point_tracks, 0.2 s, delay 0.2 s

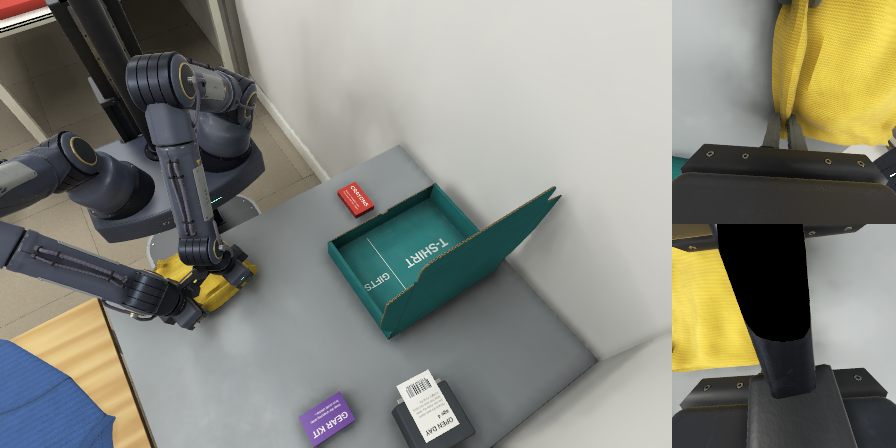R -318 204 998, 18 34 92, 71 60 -36, 9. L -227 123 1046, 18 34 92, -72 -59 35, 10. Base. Camera 985, 0 -51 -86
0: (172.8, 300.8, 0.888)
1: (196.2, 305.3, 1.004)
2: (203.7, 313.7, 0.993)
10: (222.3, 260.6, 0.935)
11: (238.9, 269.2, 1.052)
12: (246.7, 276.9, 1.041)
base: (0.000, 0.000, 0.000)

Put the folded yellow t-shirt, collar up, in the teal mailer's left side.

0: (168.5, 296.1, 0.872)
1: (193.0, 301.7, 0.988)
2: (199.6, 309.1, 0.978)
10: (219.5, 255.5, 0.920)
11: (237.1, 265.1, 1.035)
12: (244.2, 272.1, 1.026)
